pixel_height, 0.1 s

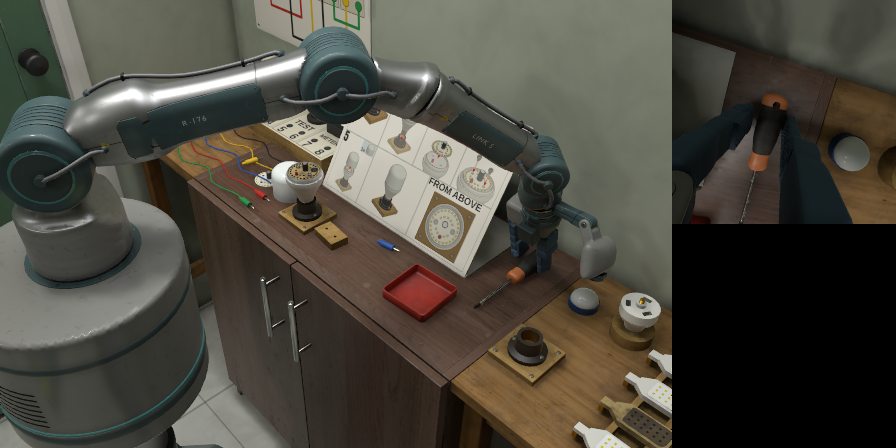R 352 834 930, 19 97 16, 64 0 -77, 38. Base. Camera 863, -2 62 79, 100 4 0

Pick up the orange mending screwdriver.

R540264021500500500500 B500500500
